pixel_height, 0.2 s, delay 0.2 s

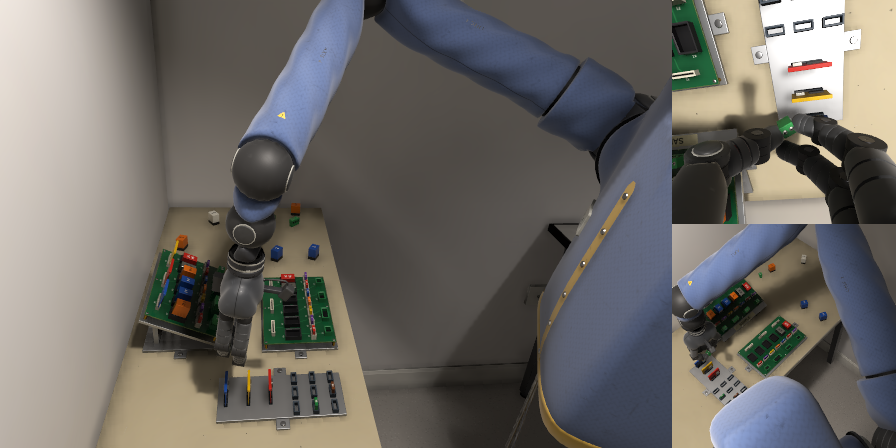R -135 651 727, -12 99 5, -7 4 -100, 0, tips 0 -11 176, 15 17 179, -15 2 175. Base. Camera 748, 3 47 88, 100 -7 0

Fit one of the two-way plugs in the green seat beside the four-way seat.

R257337094509433488500t500510496i500484494m500498499 B500500500
